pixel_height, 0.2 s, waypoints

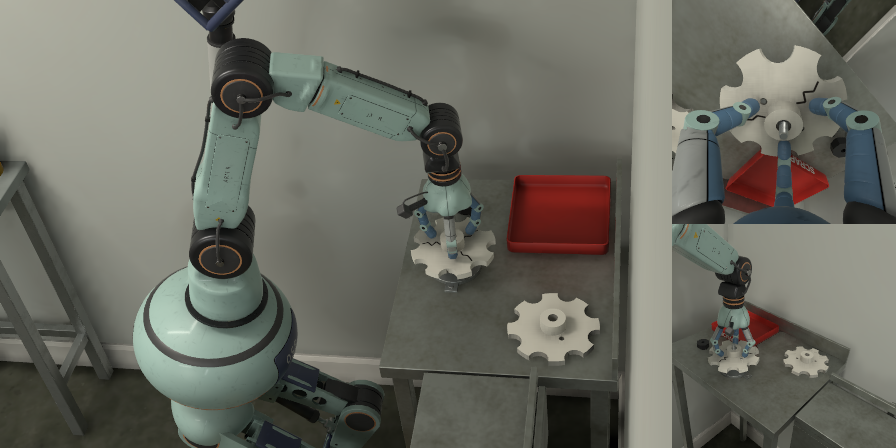R -4 1348 1434, -1 100 0, 3 0 100, 64, tips 0 -40 147, 35 20 147, -35 20 147. Camera 1425, -11 66 74, 99 16 0

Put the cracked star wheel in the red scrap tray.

R451236077500500500477t500512500i489494500m510494500
